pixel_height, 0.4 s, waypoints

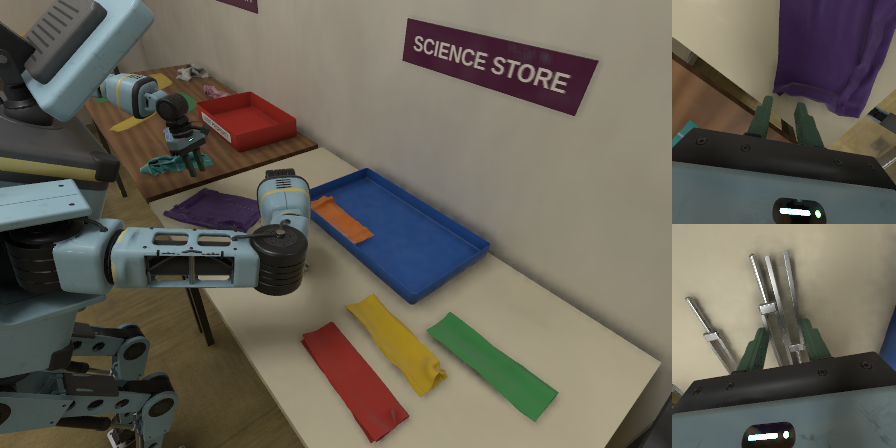R -121 693 779, 0 100 1, 75 -1 66, 45. L -439 632 1080, 18 98 -10, -42 -1 -91, 31. Base. Camera 714, 1 62 79, 100 -2 0

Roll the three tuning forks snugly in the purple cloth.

R285247018500500500494 L196169082
